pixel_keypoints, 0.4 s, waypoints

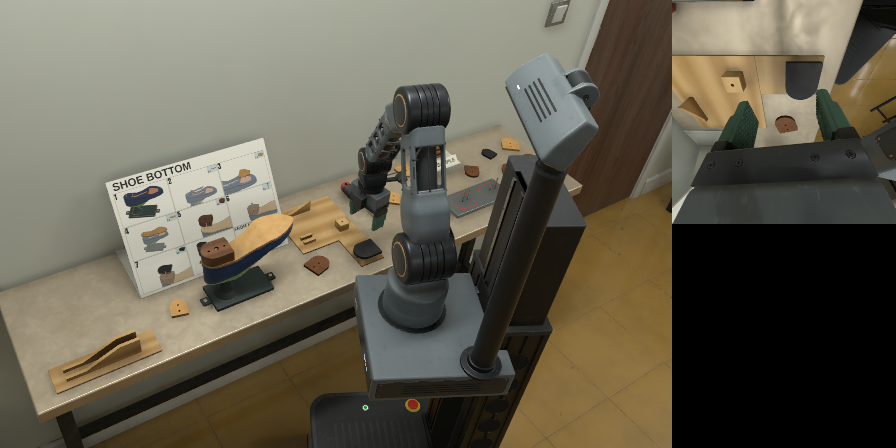R 83 -21 1802, -8 74 67, 68 53 -50, 73. Base. Camera 1293, 7 -74 -67

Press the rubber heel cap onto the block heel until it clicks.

R535460498520496500540527496 B500500500
